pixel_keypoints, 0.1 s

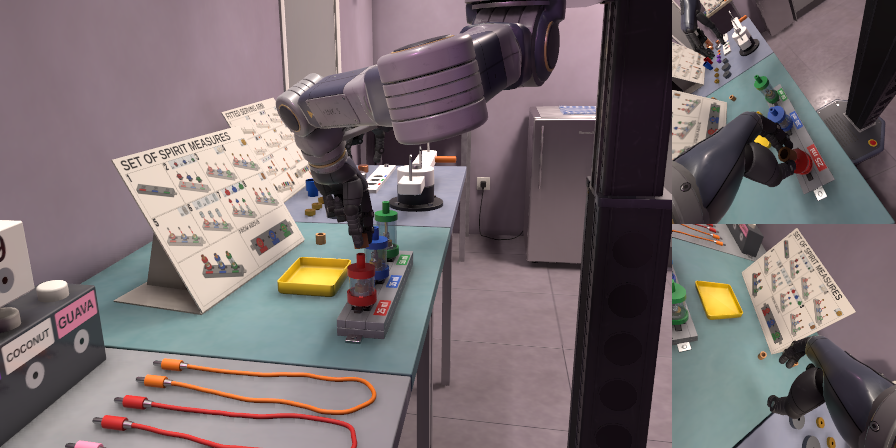R 62 -150 1431, 4 96 27, -93 13 -33, 52, tips 15 13 124, 24 80 125, 7 81 125, -10 40 66, -22 39 60. L 38 21 992, 17 98 9, -26 14 -96, 14, tips 15 -31 124, 24 -60 125, 6 -60 125, -10 -42 56, -22 -41 51. Base. Camera 447, -4 -96 -28

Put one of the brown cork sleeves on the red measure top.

R525321500t500500500i500500500m500500500r500500500l500500500 L511409501522523508524520495t502485495i499509497m500507497r500500501l500500500 B500500500
